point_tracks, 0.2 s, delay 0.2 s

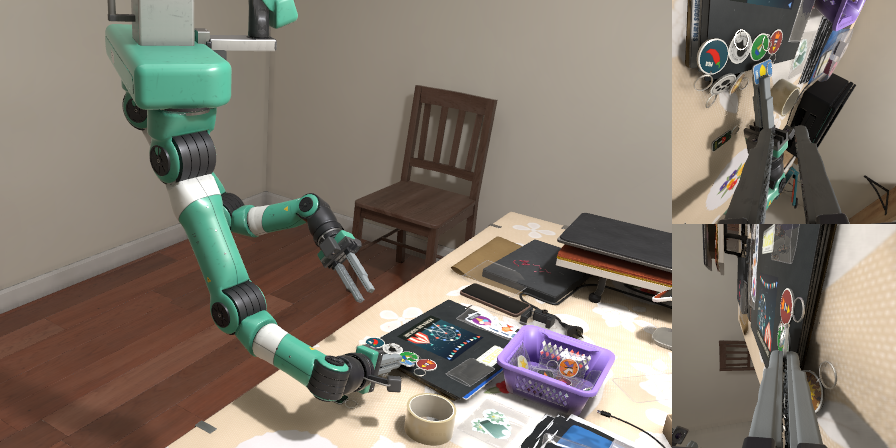R 118 274 1471, 54 3 84, -24 96 12, 2. L 56 139 1516, 44 70 -56, 67 -67 -31, 20. Base. Camera 831, 6 -93 -37
0: (363.7, 368.1, 1.369)
1: (395.4, 354.9, 1.469)
2: (392.6, 365.2, 1.472)
10: (336.7, 248.6, 1.583)
11: (369.0, 284.4, 1.509)
12: (355.6, 296.9, 1.522)
base: (0.000, 0.000, 0.000)

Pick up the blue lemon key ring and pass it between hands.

0: (357.7, 342.0, 1.359)
1: (392.5, 335.0, 1.456)
2: (388.2, 343.8, 1.459)
